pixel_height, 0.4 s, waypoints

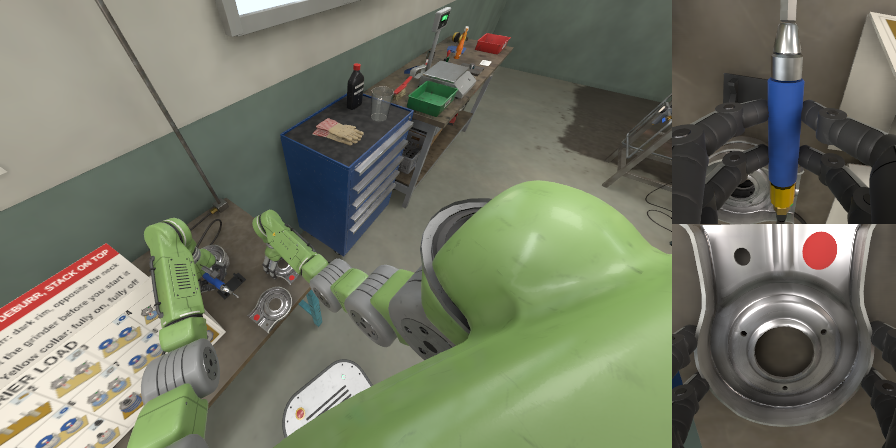R -212 830 435, 0 100 0, -61 0 -80, 110, tips 19 -63 147, 18 63 147, -18 63 148, -18 -62 147. L -402 714 309, 0 100 0, -50 0 -87, 16, tips 19 16 146, 18 -16 146, -18 -16 146, -18 16 146. Base. Camera 850, 0 80 60, 100 0 0

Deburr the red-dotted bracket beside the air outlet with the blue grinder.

R281260029501500499503t500498500i500502500m500502500r500498500 L212279136500500500485t500471484i501540475m501544470r501458473 B500500500
